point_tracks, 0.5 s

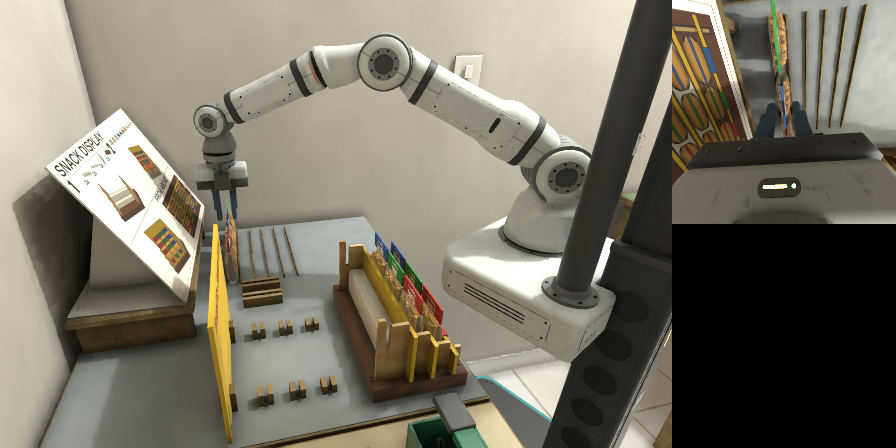R -257 -24 980, 0 89 45, 97 -10 20, 23. Base. Camera 537, 0 -89 -45
0: (219.9, 164.5, 0.926)
1: (216.8, 213.9, 0.976)
2: (235.5, 212.1, 0.985)
base: (0.000, 0.000, 0.000)

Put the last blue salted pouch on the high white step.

0: (220.7, 172.1, 0.935)
1: (217.5, 220.7, 0.984)
2: (236.1, 218.9, 0.993)
